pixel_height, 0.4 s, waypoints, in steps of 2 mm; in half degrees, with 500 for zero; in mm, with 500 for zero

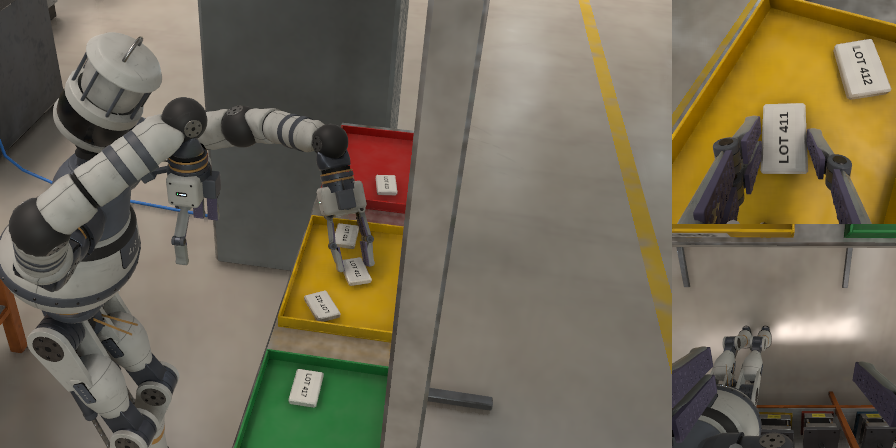R -211 811 1059, 0 100 0, -16 0 -99, 120. L 67 938 1177, 22 82 -53, -96 8 -28, 44. Camera 1972, 2 59 81, 100 -4 0

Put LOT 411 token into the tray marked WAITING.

R194239581 L352240536500500500490
